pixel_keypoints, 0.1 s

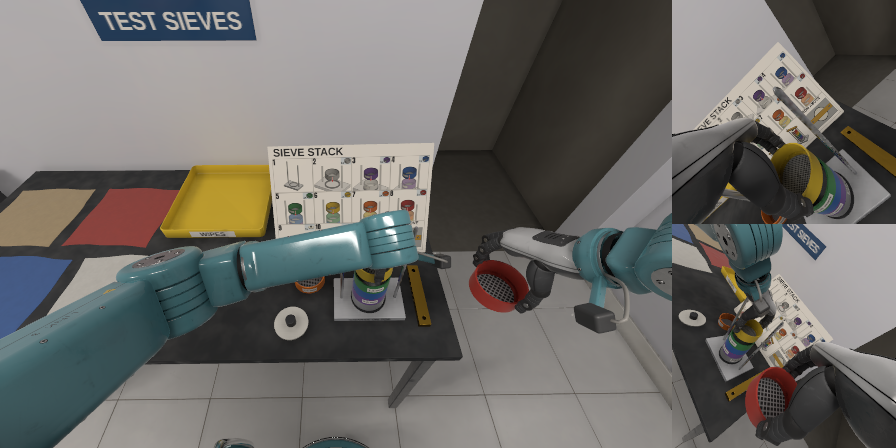R 261 91 452, 0 67 74, -37 -69 62, 73, tips 15 5 124, 21 92 126, 5 92 126. L 81 73 589, 0 67 74, 2 74 -67, 73, tips 16 -4 125, 21 -91 126, 4 -91 125. Base. Head 0 48. Camera 1448, 0 -67 -74

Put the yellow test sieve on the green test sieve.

R704511500682617511646556490t500524498i499486500m501490499 L545495507540577515536531498t499479499i500513500m500507499 B500500500
